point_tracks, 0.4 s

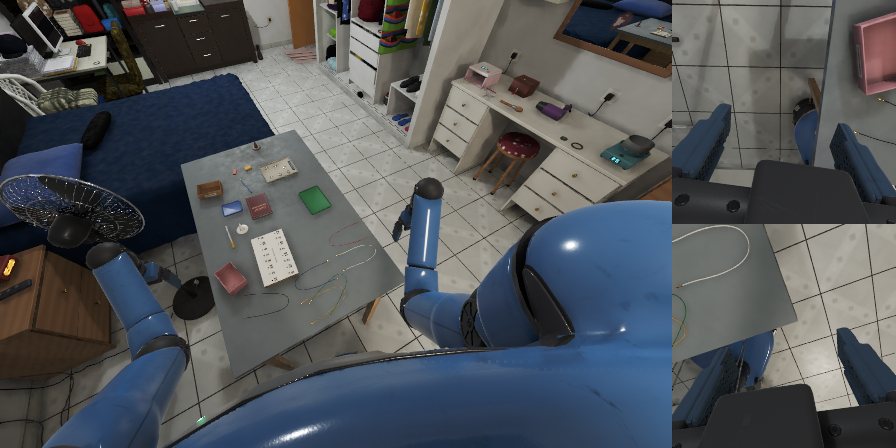R 260 34 852, 0 57 82, 95 -26 18, 94. L -579 211 784, 0 57 82, 95 -26 18, 94. Base. Camera 979, 0 -57 -82
0: (417.0, 212.1, 0.753)
1: (393.2, 236.9, 0.841)
2: (421.5, 228.3, 0.862)
10: (134.6, 272.5, 0.686)
11: (178.2, 281.7, 0.795)
12: (140.8, 292.5, 0.774)
base: (0.000, 0.000, 0.000)

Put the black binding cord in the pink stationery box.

0: (416.0, 212.7, 0.748)
1: (392.2, 237.4, 0.836)
2: (420.8, 228.6, 0.857)
10: (132.5, 274.2, 0.684)
11: (176.7, 282.9, 0.794)
12: (139.3, 293.9, 0.773)
base: (0.001, 0.000, -0.001)
